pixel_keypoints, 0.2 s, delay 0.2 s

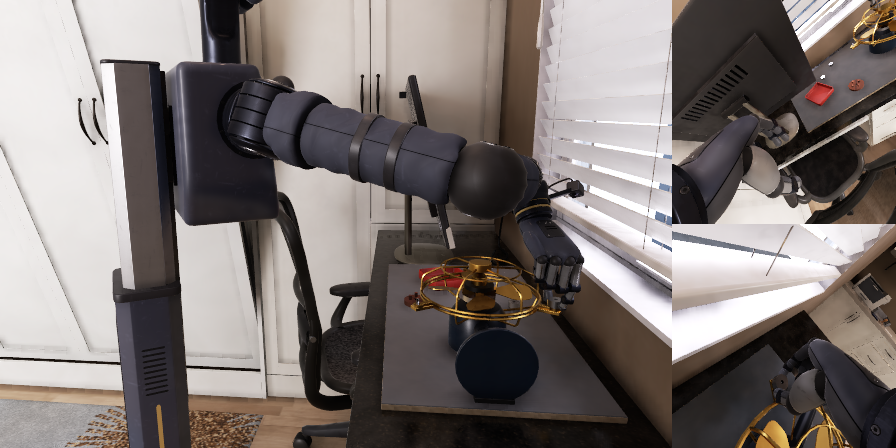R 370 126 797, 2 97 23, 21 22 -95, 8, tips 12 30 124, 16 62 125, 7 45 63, -10 43 56, -22 42 51. L -46 -185 1353, 2 97 23, -100 0 8, 56, tips 15 -11 125, 24 -82 125, 6 -82 125, -10 -40 66, -22 -39 59. Base. Camera 454, -2 -97 -23

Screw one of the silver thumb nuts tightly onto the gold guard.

R725506500714606495722613505t501502500i500498500m500500500r500500500l500500501 L482338500469402500497402500t500500500i500500500m500500500r500500500l500500500 B500500500
